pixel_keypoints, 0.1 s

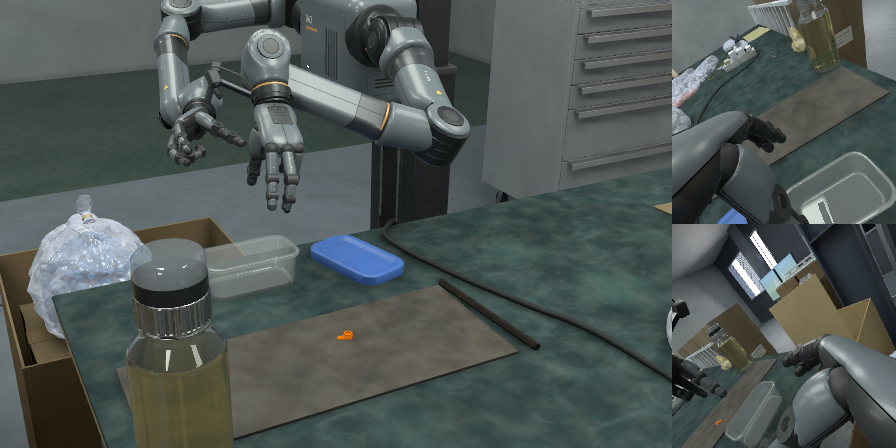R -226 -139 1476, 64 55 -53, -74 26 -62, 96, tips 17 -13 122, 29 106 123, 6 107 125, -13 41 66. L -112 -54 1274, -16 93 33, -45 -36 82, 96, tips 17 12 122, 29 -106 123, 6 -107 125, -13 -40 67. Camera 623, 0 -92 -40

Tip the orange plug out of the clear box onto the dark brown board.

done
